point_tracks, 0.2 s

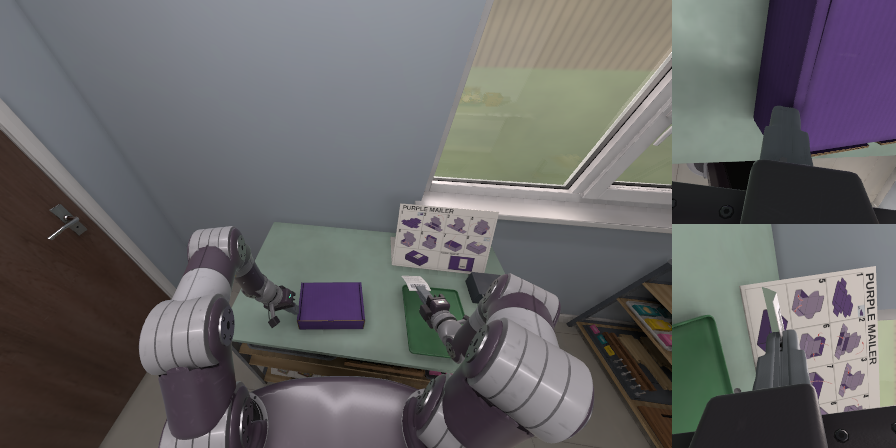R 299 234 789, -15 -41 90, 1 -91 -42, 0. L -152 319 835, 42 60 68, 90 -32 -28, 0. Base. Camera 893, 0 -73 -69
0: (439.2, 316.1, 0.681)
1: (419.5, 291.6, 0.793)
2: (420.5, 287.1, 0.785)
10: (274.7, 296.7, 0.753)
11: (296.5, 308.1, 0.832)
12: (292.0, 309.2, 0.837)
base: (0.000, 0.000, 0.000)

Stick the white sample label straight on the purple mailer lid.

0: (419.3, 315.3, 0.678)
1: (401.5, 291.7, 0.791)
2: (402.2, 287.1, 0.783)
10: (275.3, 297.4, 0.755)
11: (296.8, 308.7, 0.834)
12: (292.3, 309.8, 0.840)
